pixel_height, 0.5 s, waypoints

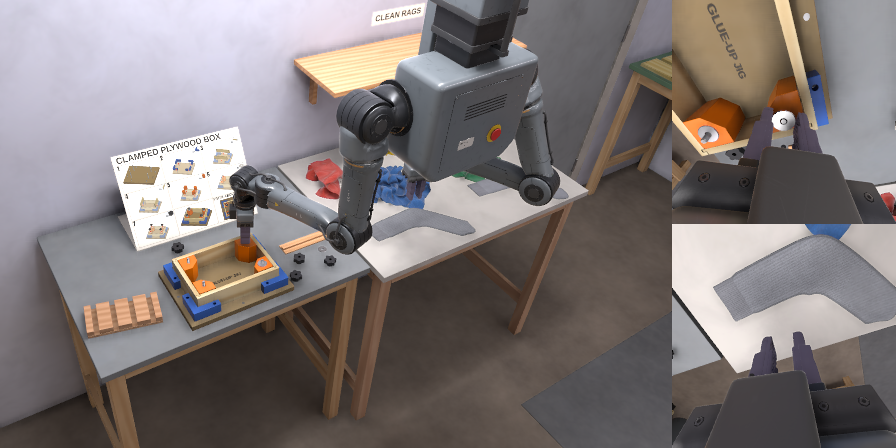R 361 1253 1667, 0 100 0, 92 0 39, 22. L -165 1310 1476, 0 100 0, -10 0 100, 27. Base. Camera 1420, 5 64 76, 100 -8 0

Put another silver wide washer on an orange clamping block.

R413193167 L244237103500500500474 B500500500
